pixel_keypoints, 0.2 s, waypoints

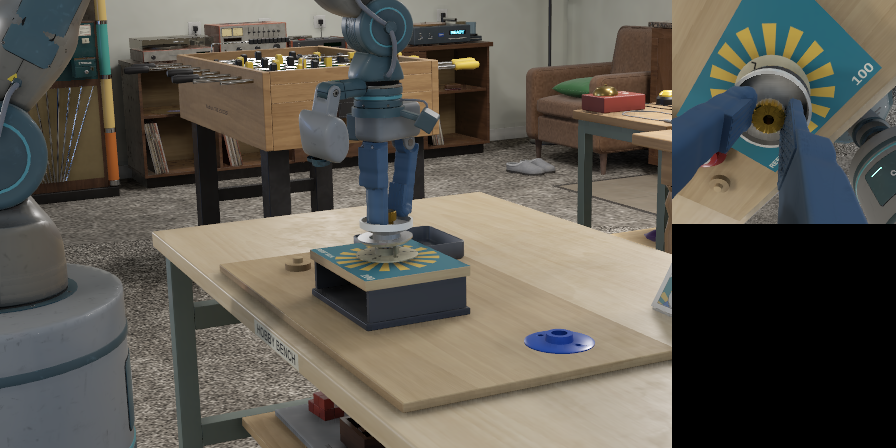R 59 -12 1492, 3 98 22, -72 17 -68, 24. Camera 460, -4 -97 -22

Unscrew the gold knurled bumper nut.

R546352499550484495547489503
